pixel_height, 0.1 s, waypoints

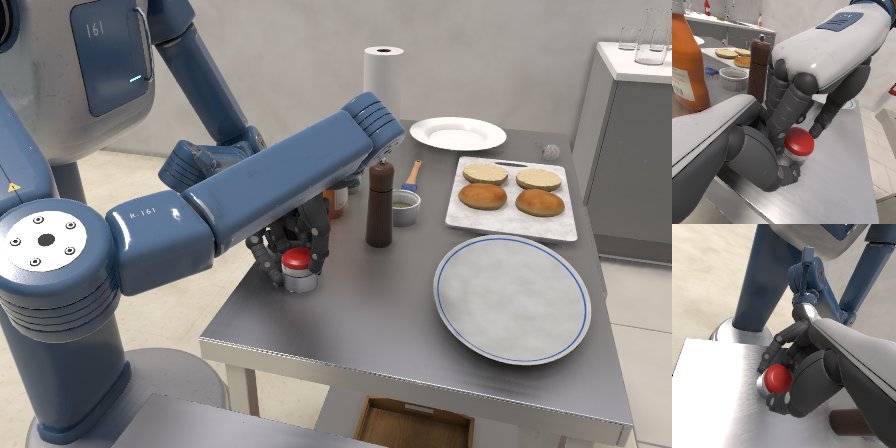R -69 512 801, -5 100 -5, -70 0 72, 42, tips 21 20 177, 21 104 178, 9 62 106, -14 57 94, -30 56 85. L -70 556 812, 36 66 -66, -88 0 -48, 33, tips 22 -27 176, 21 -101 178, 9 -62 94, -14 -58 84, -30 -58 76. Camera 565, 0 50 87, 100 0 0

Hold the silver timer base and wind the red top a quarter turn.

R295251052500500500495t500502500i500494500m500500500r499500500l501500499 L297269007500500500486t502467492i504530492m500500498r500499498l500500498
